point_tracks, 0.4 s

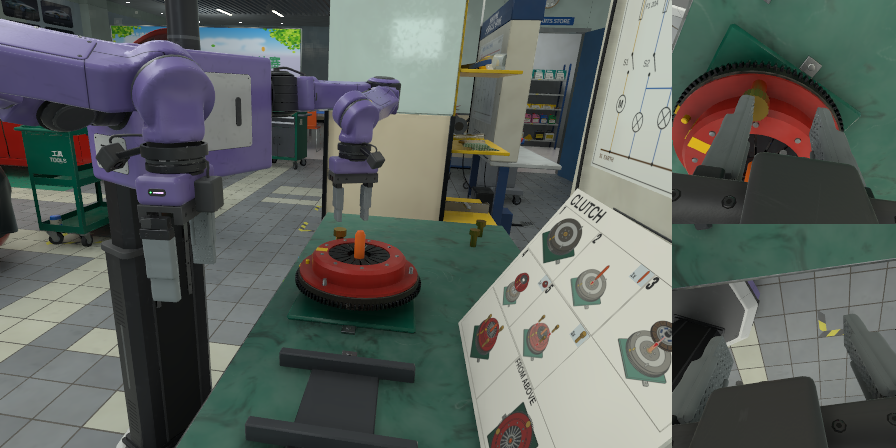R -179 56 511, -2 95 31, -10 30 -95, 94. L 33 -21 920, -3 95 30, 96 -5 27, 49. Base. Camera 401, 4 -95 -30
0: (176.3, 170.6, 0.475)
1: (204.9, 251.9, 0.565)
2: (163.2, 291.1, 0.457)
10: (352.8, 157.9, 0.884)
11: (365.2, 212.6, 0.930)
12: (335.0, 214.1, 0.911)
base: (0.000, 0.000, 0.000)

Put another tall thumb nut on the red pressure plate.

0: (176.8, 170.2, 0.475)
1: (205.2, 251.6, 0.566)
2: (163.6, 290.5, 0.458)
10: (390.1, 150.4, 0.943)
11: (391.4, 199.7, 1.008)
12: (380.3, 206.0, 0.951)
